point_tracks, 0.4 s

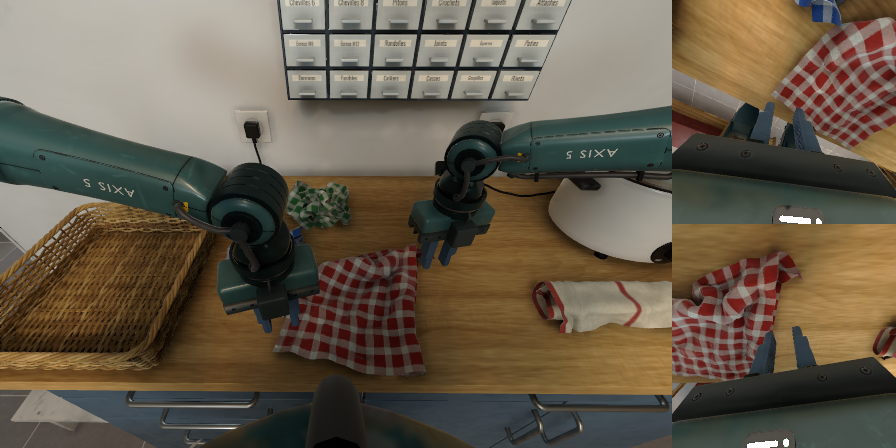R 174 62 500, 0 74 68, 98 -13 15, 25. L -79 136 407, 0 74 67, 96 -18 20, 27. Base. Head 0 42. Camera 1359, 0 -74 -67
0: (453.4, 204.8, 0.419)
1: (422.3, 260.0, 0.497)
2: (445.8, 256.2, 0.503)
10: (266.0, 263.9, 0.327)
11: (296.0, 314.2, 0.412)
12: (262.8, 322.4, 0.403)
base: (0.000, 0.000, 0.000)
head: (0.001, 0.733)

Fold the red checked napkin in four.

0: (449.5, 238.7, 0.370)
1: (415.1, 292.7, 0.449)
2: (442.4, 290.4, 0.452)
10: (267.3, 270.9, 0.336)
11: (295.6, 322.1, 0.417)
12: (265.0, 323.6, 0.415)
